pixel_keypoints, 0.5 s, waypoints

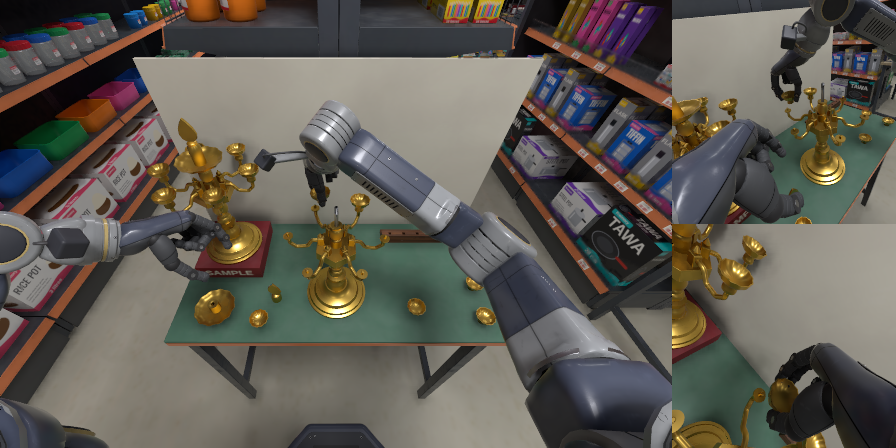R -38 -68 607, 7 66 75, -26 -71 65, 32, tips 15 22 125, 24 69 125, 6 70 125, -10 41 65, -21 39 58. L -211 60 464, 52 63 58, -40 78 -48, 32, tips 15 -14 124, 15 -79 125, 6 -43 74, -10 -40 66, -21 -39 59. Base. Head 0 47. Camera 672, 0 -68 -73

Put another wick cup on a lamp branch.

R473384515480464509476446503t500503499m500499500r500500500l500500500 L314483501368571498387530503t500500500i500500500m500500499l500500499 B500500500
